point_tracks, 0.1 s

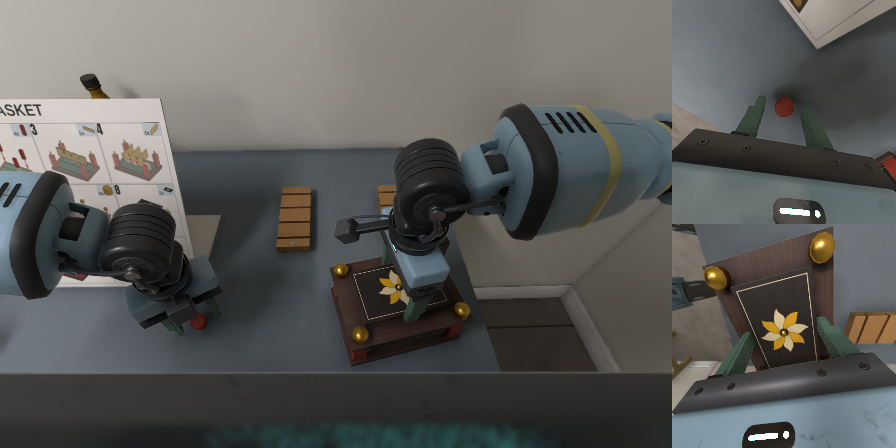R 97 93 497, 0 65 76, -24 -74 63, 87. L -229 156 538, -1 65 76, 85 -39 34, 50. Base. Head 0 50. Camera 541, 0 -64 -77
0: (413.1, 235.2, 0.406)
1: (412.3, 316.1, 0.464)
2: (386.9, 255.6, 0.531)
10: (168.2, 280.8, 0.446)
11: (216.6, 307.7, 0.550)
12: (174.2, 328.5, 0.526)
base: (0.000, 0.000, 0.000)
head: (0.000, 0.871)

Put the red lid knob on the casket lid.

0: (412.1, 238.4, 0.411)
1: (410.1, 314.9, 0.472)
2: (387.4, 260.3, 0.533)
10: (172.1, 286.4, 0.458)
11: (218.9, 311.5, 0.562)
12: (177.6, 332.0, 0.538)
head: (0.002, 0.870)
